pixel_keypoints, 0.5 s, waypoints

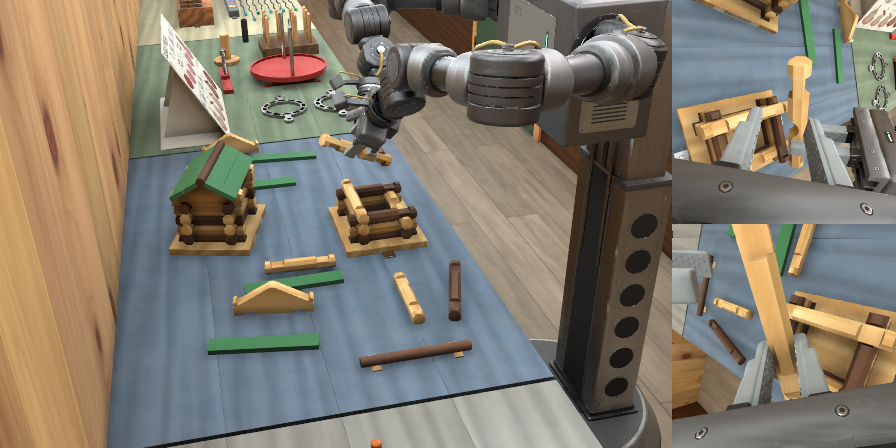R 65 -149 1609, -10 97 -21, -60 12 79, 21. L 35 -160 1518, -37 33 86, 22 -87 43, 40. Base. Camera 838, -4 -87 -49

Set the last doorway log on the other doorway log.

R545321488547407524539407508 L556391477552450471532470465
